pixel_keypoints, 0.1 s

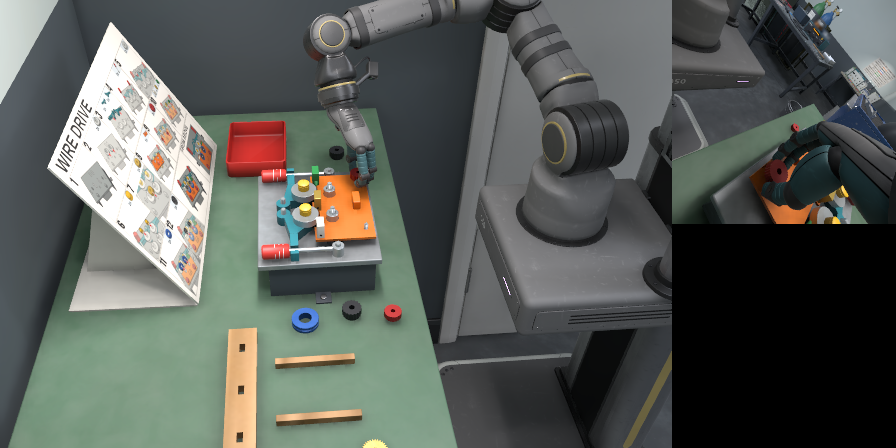R 35 -82 1097, -1 75 66, 37 62 -69, 24, tips 13 21 104, 21 57 105, 5 58 105. Base. Camera 1583, 0 -76 -66

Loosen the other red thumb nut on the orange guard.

R522326500525409501516434497t500498500i499503500m500502500 B500500500
